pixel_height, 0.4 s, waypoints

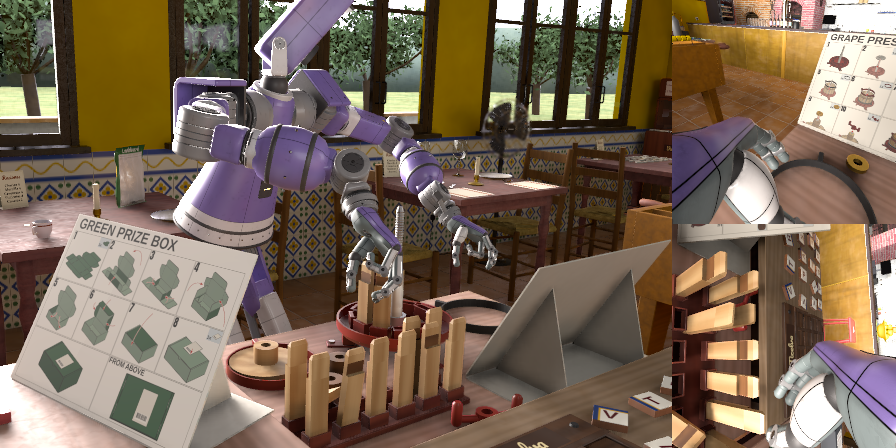R 61 365 1115, -35 79 -50, 92 21 -32, 30, tips 15 24 124, 24 69 125, 7 70 125, -10 40 66. L 376 483 1726, -6 82 -57, -100 0 9, 68, tips 15 -5 125, 24 -88 125, 6 -88 125, -10 -41 65. Base. Camera 616, 1 22 98, 100 -3 0

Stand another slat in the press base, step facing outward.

R359309235488544504499t500500500i500500500m500500500r500500500 L472262133500500500501t500500500i500500500m500499500r500500500 B500500500
